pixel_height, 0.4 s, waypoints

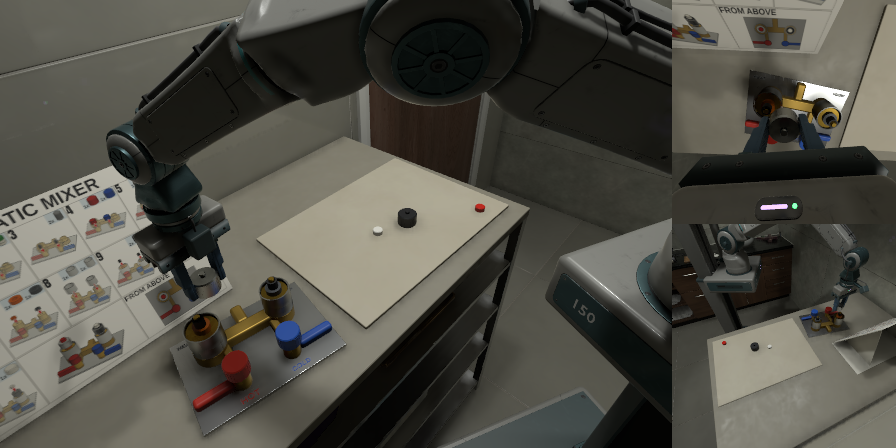R -234 418 407, -1 100 -1, 63 1 78, 41. Base. Camera 571, -5 62 78, 100 8 0

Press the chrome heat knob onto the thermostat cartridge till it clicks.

R189302134500499500460 B500500500
